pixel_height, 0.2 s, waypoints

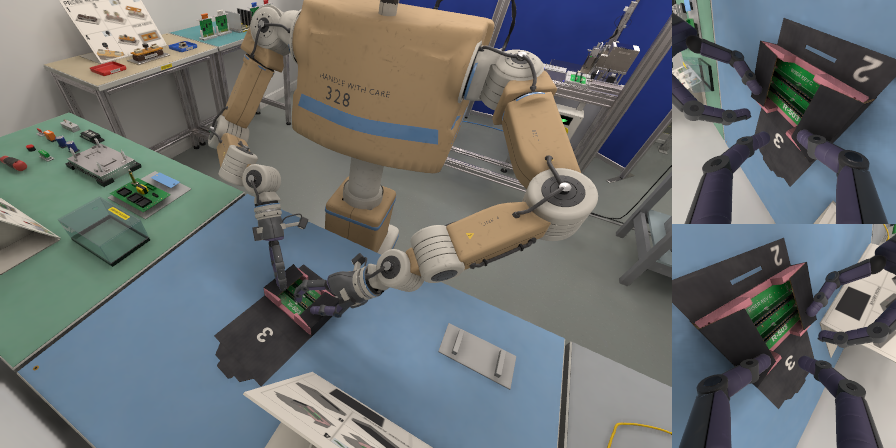R -88 620 447, 22 70 -68, 23 -71 -66, 31, tips 0 -23 145, 0 24 146. L -23 619 392, -69 71 14, 69 71 -14, 31, tips 0 23 146, 0 -24 146. Base. Camera 682, 4 69 72, 100 -6 0

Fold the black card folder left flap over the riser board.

R280283053500500500519t500480504i500501500 L312296079500500500503t500502501 B500500500
